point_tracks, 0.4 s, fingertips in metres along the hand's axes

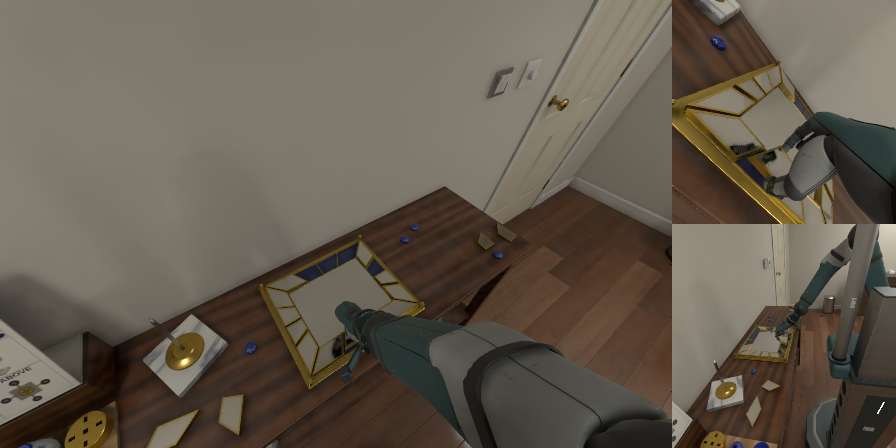R 43 262 664, 17 65 74, -53 -57 63, 26, tips 15 18 124, 15 74 125, 7 45 63. Base. Head 57 46. Camera 1514, 0 -70 -72
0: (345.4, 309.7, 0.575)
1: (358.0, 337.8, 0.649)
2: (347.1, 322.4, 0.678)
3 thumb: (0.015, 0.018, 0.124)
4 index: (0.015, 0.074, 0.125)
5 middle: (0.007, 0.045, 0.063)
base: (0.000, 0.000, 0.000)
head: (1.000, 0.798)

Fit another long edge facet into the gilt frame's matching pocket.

0: (344.8, 310.3, 0.577)
1: (355.9, 335.6, 0.656)
2: (348.4, 325.3, 0.675)
3 thumb: (0.016, 0.029, 0.122)
4 index: (0.017, 0.064, 0.124)
5 middle: (0.007, 0.045, 0.062)
base: (0.000, 0.000, 0.001)
head: (0.999, 0.798)
